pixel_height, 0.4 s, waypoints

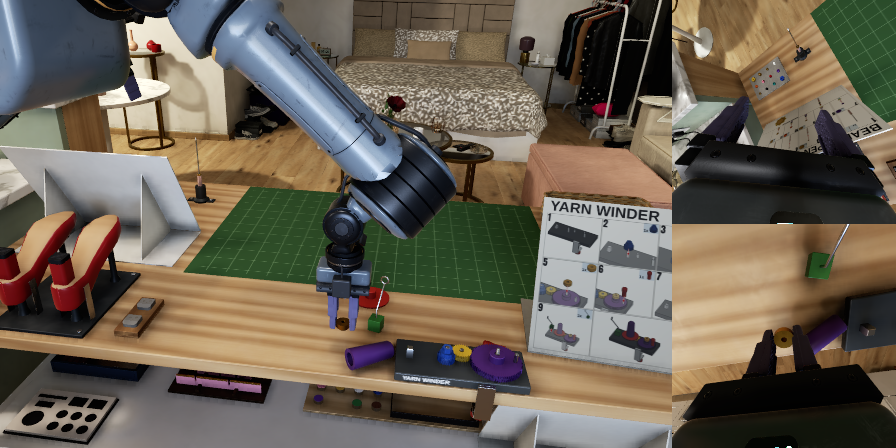R 25 598 836, 0 100 0, 99 0 -14, 26. L -497 251 1296, 0 83 57, 62 45 -65, 94. Base. Camera 661, 1 43 90, 100 -2 0

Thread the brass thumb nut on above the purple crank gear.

R395319081500500500474 L123080411500500500500 B500500500
